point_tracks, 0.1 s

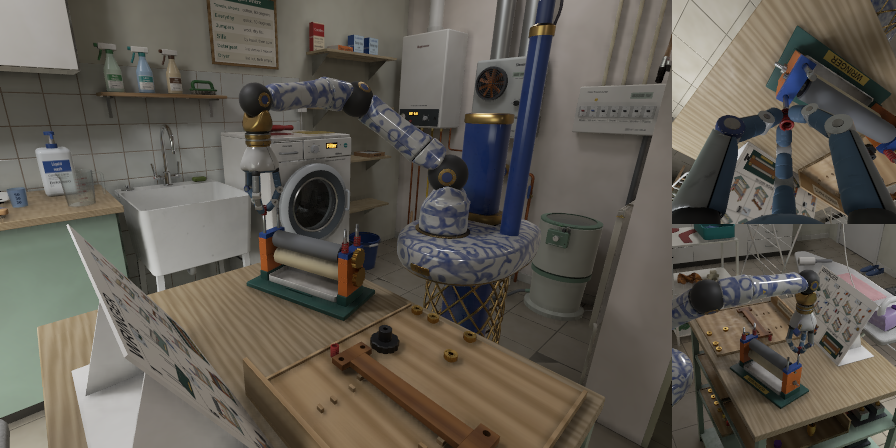R -184 -44 897, 0 95 32, 84 18 -52, 11, tips 0 -10 146, 13 7 147, -13 8 147. Base. Camera 444, 1 -95 -30
0: (258.4, 157.1, 0.858)
1: (257.0, 204.5, 0.905)
2: (266.0, 206.3, 0.889)
3: (0.000, -0.010, 0.146)
4: (0.013, 0.007, 0.147)
5: (-0.013, 0.008, 0.147)
base: (0.000, 0.000, 0.000)

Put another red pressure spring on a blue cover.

0: (258.5, 160.6, 0.861)
1: (258.7, 208.0, 0.904)
2: (264.6, 209.2, 0.894)
3: (0.000, -0.006, 0.144)
4: (0.006, 0.003, 0.144)
5: (-0.006, 0.004, 0.144)
